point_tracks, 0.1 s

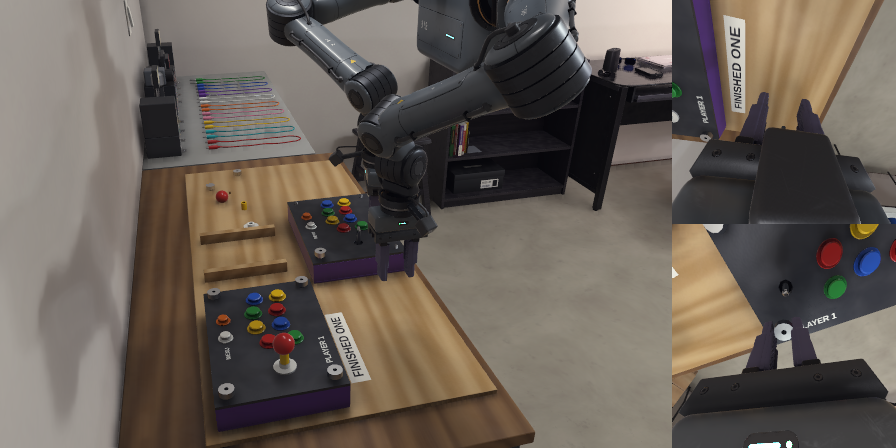R 87 -16 1299, 0 89 46, -4 -46 89, 22. L 108 83 1086, 0 89 46, 97 -12 22, 40. Base. Camera 720, 0 -89 -46
0: (377.0, 164.1, 1.244)
1: (376.1, 220.2, 1.280)
2: (374.2, 211.4, 1.318)
10: (397.6, 209.3, 1.031)
11: (410.3, 266.6, 1.093)
12: (379.0, 271.0, 1.080)
base: (0.000, 0.000, 0.000)

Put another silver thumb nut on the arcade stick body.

0: (394.9, 172.0, 1.238)
1: (393.2, 227.7, 1.277)
2: (391.5, 219.6, 1.310)
10: (398.1, 209.2, 1.031)
11: (410.8, 266.5, 1.093)
12: (379.4, 271.0, 1.080)
